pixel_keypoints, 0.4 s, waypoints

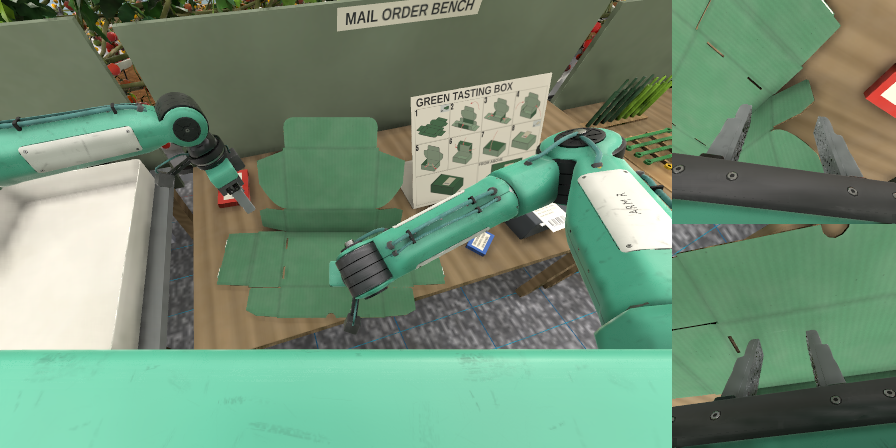R 42 122 629, -1 24 97, -100 1 -1, 43. L -213 -59 624, 22 56 80, -53 -62 58, 62. Base. Head 0 55. Camera 635, 0 -57 -82

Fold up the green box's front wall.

R546612432542628429533628430 L416459502415497496453518521 B500500500
